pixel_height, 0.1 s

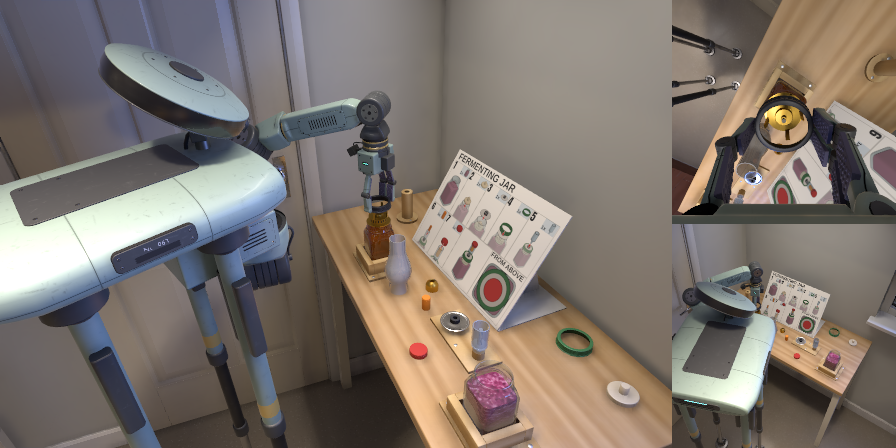R 60 569 1055, -1 100 0, 66 0 75, 70. Base. Camera 772, -5 51 86, 100 9 0

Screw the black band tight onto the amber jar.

R377205185500500500490 B500500500
